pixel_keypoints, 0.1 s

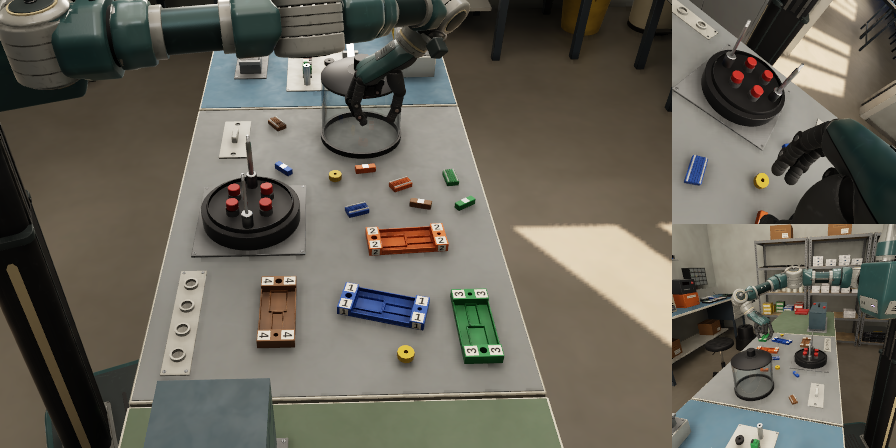R 74 -196 1263, 2 77 63, -100 3 -1, 35, tips 15 22 124, 24 72 125, 6 72 125, -10 40 66, -21 39 60. Base. Camera 832, 0 -76 -65

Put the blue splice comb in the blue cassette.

R541247500556337500523339500t500500500i500501501m500500500r500500500l501500499 B500500500
